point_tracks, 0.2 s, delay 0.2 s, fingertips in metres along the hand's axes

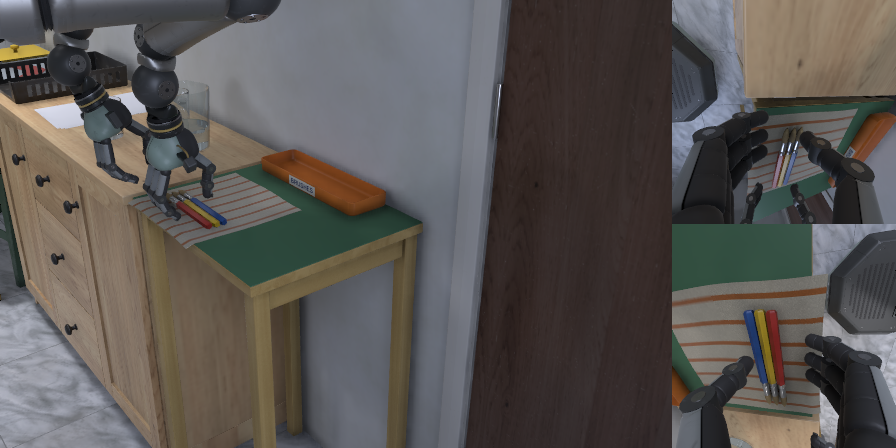R -279 -45 1333, 9 80 59, -79 42 -44, 59, tips 0 -45 145, 23 32 147, 0 31 147, -23 32 147. L -396 -115 1439, 41 76 50, 68 -62 40, 36, tips 0 27 145, 23 -26 146, 0 -26 146, -23 -26 147. Base. Camera 589, 0 -90 -44
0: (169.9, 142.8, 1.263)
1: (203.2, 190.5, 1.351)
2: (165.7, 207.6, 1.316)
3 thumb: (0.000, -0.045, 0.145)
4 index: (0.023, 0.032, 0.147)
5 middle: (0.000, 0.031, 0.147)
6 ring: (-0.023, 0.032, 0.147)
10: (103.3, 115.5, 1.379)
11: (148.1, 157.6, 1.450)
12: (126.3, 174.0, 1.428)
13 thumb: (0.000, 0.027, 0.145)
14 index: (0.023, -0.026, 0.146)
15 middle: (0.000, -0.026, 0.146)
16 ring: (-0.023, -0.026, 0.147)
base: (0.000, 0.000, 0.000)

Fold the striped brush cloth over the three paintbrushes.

0: (160.2, 153.0, 1.236)
1: (196.0, 197.0, 1.326)
2: (167.3, 213.8, 1.304)
3 thumb: (0.000, -0.033, 0.145)
4 index: (0.023, 0.027, 0.147)
5 middle: (0.000, 0.028, 0.147)
6 ring: (-0.023, 0.027, 0.146)
10: (101.0, 124.3, 1.363)
11: (148.2, 164.5, 1.436)
12: (126.5, 182.2, 1.415)
13 thumb: (0.000, 0.028, 0.145)
